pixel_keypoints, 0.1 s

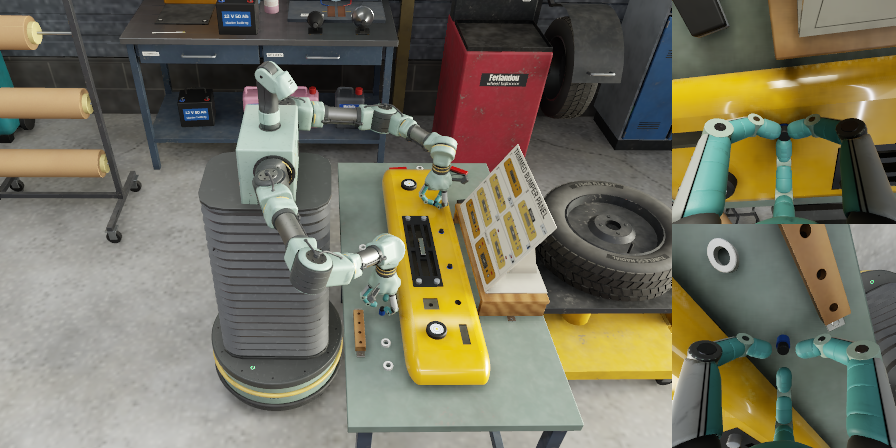R 140 248 1786, -2 76 65, -52 -57 64, 30, tips 0 -23 133, 20 11 133, -20 12 132. L 356 -70 2119, -2 76 65, 43 59 -68, 9, tips 0 13 132, 11 -6 132, -11 -6 132. Base. Camera 1382, 2 -76 -65

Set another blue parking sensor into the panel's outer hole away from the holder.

R548579500549628500540612500t500500500i500500500m501500500 L601431502598473503596469500t500486491i481511482m519512482
